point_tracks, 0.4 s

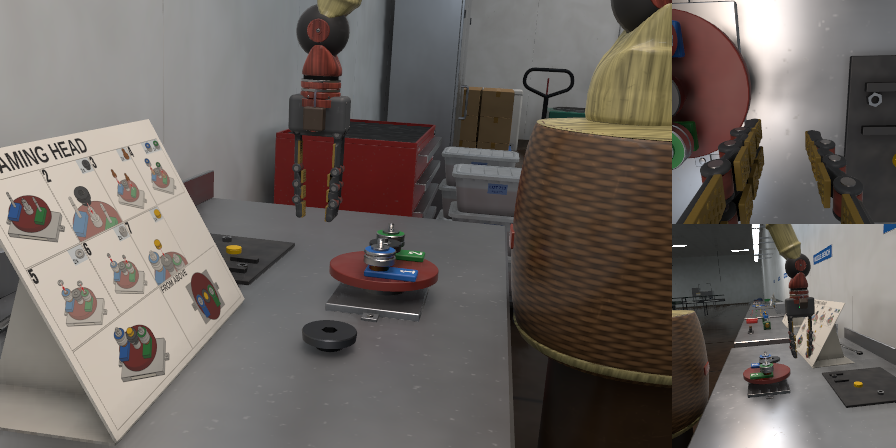R -32 -30 1185, -4 97 23, -98 -9 19, 38. Camera 373, 5 -97 -23
0: (318.1, 131.5, 1.157)
1: (332.7, 206.1, 1.179)
2: (298.1, 203.1, 1.190)

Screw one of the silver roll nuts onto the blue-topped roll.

0: (266.0, 153.1, 1.174)
1: (280.5, 226.2, 1.198)
2: (246.5, 222.9, 1.207)
